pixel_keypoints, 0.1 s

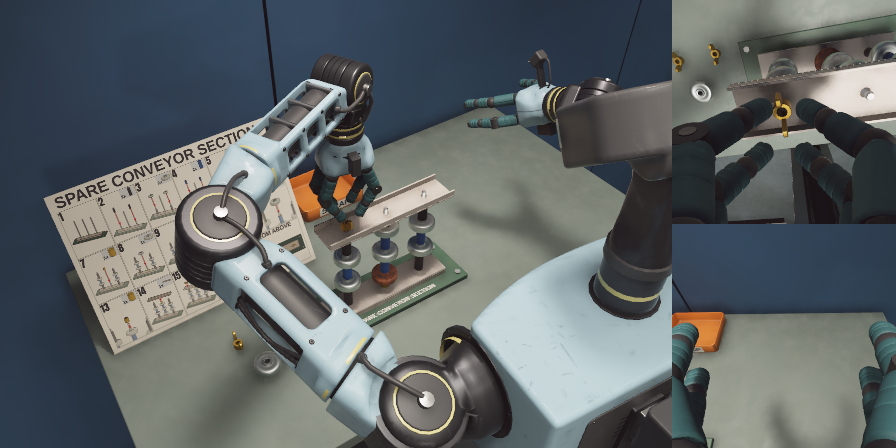R 305 -224 1195, -46 -18 87, 85 -37 37, 112, tips 19 -66 131, 19 66 131, -19 66 131, -19 -66 131. L 16 -31 1030, 4 74 67, 93 -27 25, 15, tips 18 16 132, 19 -15 131, -19 -16 131, -19 16 131. Base. Camera 941, -4 -73 -68

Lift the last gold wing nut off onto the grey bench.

R710321500t500500500i500500500m500500500r500500500 L507380502518467503499476501i500500500m500499500r500500500 B500500500
